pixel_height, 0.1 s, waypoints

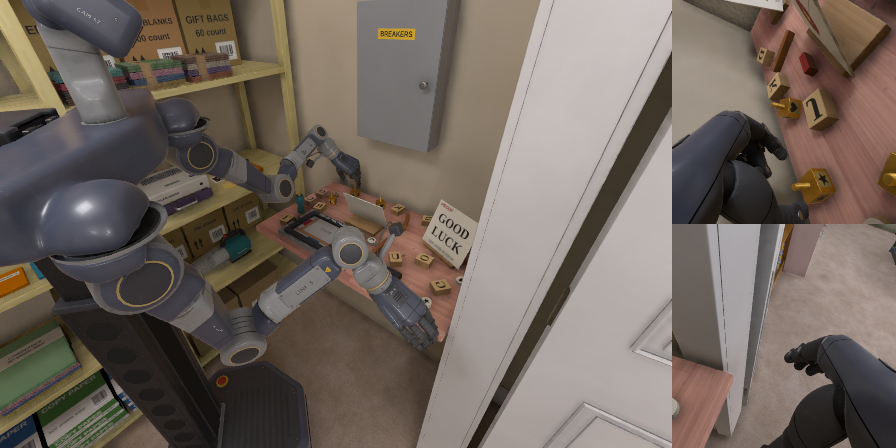R 143 569 439, 22 93 29, 68 7 -73, 96, tips 15 -12 123, 21 106 124, 4 106 125, -13 107 122, -28 104 102. L 41 597 1131, 24 92 32, -80 0 60, 30, tips 15 -16 124, 15 -78 125, 6 -43 75, -10 -40 67, -21 -39 60. Base. Camera 672, -2 58 82, 100 4 0

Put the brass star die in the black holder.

R410316104500500500500 L352186053499499500500t500500500i500500500m500500500r500500499l500500500 B500500500
